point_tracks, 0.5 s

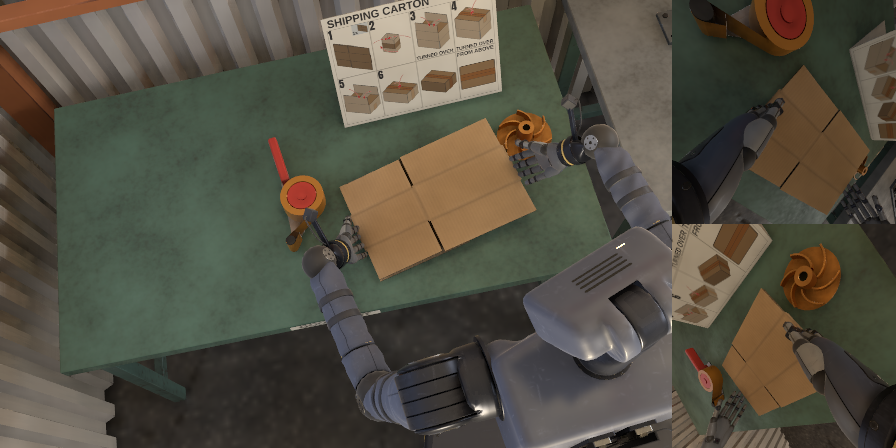R 389 -128 1660, -90 35 25, 22 -12 97, 29, tips 56 104 74, 26 141 100, 5 156 98, -17 146 95, -40 121 88. L 100 6 1692, 88 -36 30, 30 -8 -95, 30, tips 55 -104 74, 26 -142 100, 4 -156 99, -18 -146 96, -40 -122 87. Base. Camera 1674, -12 -37 -92
0: (557.1, 146.8, 1.630)
1: (505.6, 167.1, 1.636)
2: (505.5, 166.1, 1.684)
3: (0.056, 0.104, 0.074)
4: (0.026, 0.141, 0.100)
5: (0.005, 0.156, 0.098)
6: (-0.017, 0.146, 0.095)
7: (-0.040, 0.121, 0.088)
10: (332.3, 244.7, 1.656)
11: (381.7, 224.7, 1.668)
12: (374.2, 226.4, 1.716)
13: (0.055, -0.104, 0.074)
14: (0.026, -0.142, 0.100)
15: (0.004, -0.156, 0.099)
16: (-0.018, -0.146, 0.096)
17: (-0.040, -0.122, 0.087)
base: (0.000, 0.000, 0.000)

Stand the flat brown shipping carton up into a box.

0: (547.5, 144.4, 1.589)
1: (494.4, 165.0, 1.612)
2: (495.7, 163.9, 1.644)
4: (0.027, 0.144, 0.097)
5: (0.005, 0.145, 0.110)
6: (-0.018, 0.139, 0.103)
7: (-0.040, 0.123, 0.085)
10: (329.3, 246.2, 1.671)
11: (378.4, 226.4, 1.668)
12: (375.5, 226.5, 1.703)
13: (0.056, -0.103, 0.074)
14: (0.027, -0.144, 0.097)
15: (0.004, -0.146, 0.109)
16: (-0.018, -0.141, 0.101)
17: (-0.040, -0.123, 0.085)
